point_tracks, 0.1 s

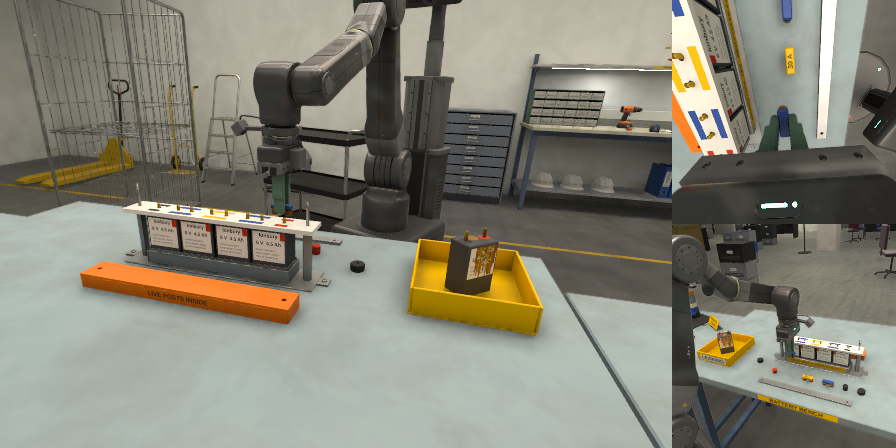R -107 -37 749, -3 94 34, 25 -32 91, 14. Base. Camera 321, 3 -94 -33
0: (279.8, 142.7, 0.709)
1: (277.5, 206.7, 0.733)
2: (284.0, 202.1, 0.764)
base: (0.000, 0.000, 0.000)

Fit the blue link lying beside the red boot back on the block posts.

0: (269.9, 129.2, 0.667)
1: (269.3, 196.7, 0.698)
2: (273.8, 194.0, 0.716)
